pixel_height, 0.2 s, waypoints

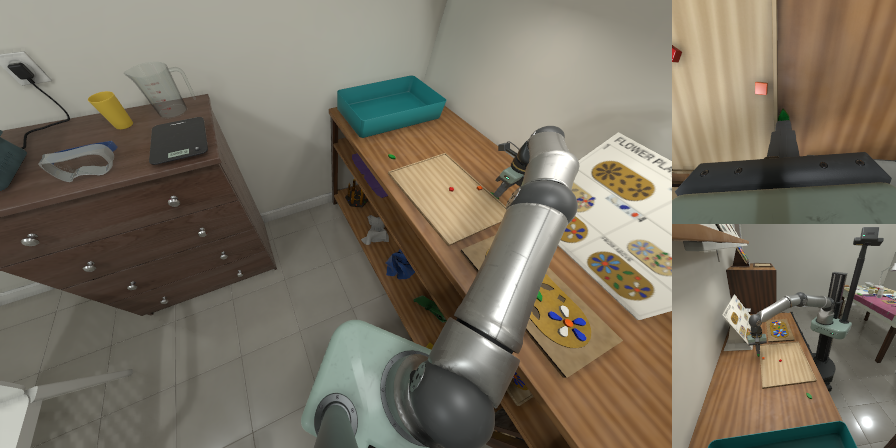R 598 614 560, 0 100 0, 87 0 50, 0. Base. Camera 639, 0 82 57, 100 0 0

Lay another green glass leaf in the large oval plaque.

R496194017499500500504 B500500500
